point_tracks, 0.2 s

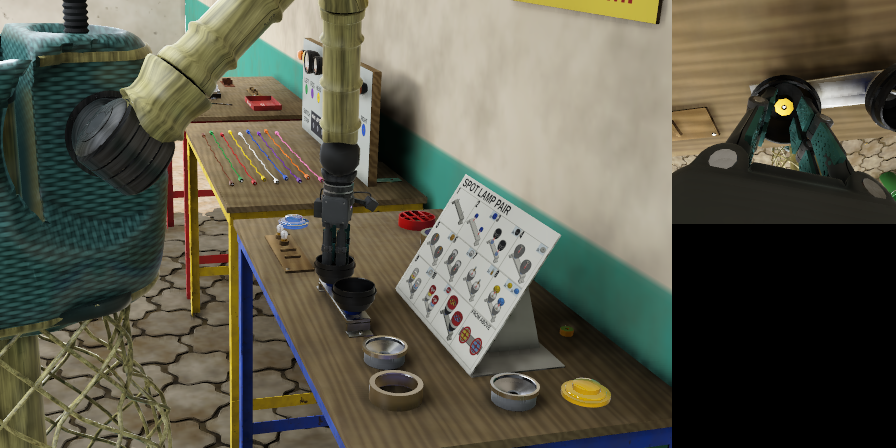R -1 74 1908, -4 95 32, -16 31 -94, 29. Base. Camera 751, 3 -95 -31
0: (336.8, 204.6, 1.869)
1: (336.2, 253.5, 1.930)
2: (332.6, 261.3, 1.885)
base: (0.000, 0.000, 0.000)

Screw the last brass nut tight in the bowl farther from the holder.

0: (338.7, 190.4, 1.858)
1: (338.0, 240.0, 1.919)
2: (334.3, 247.6, 1.873)
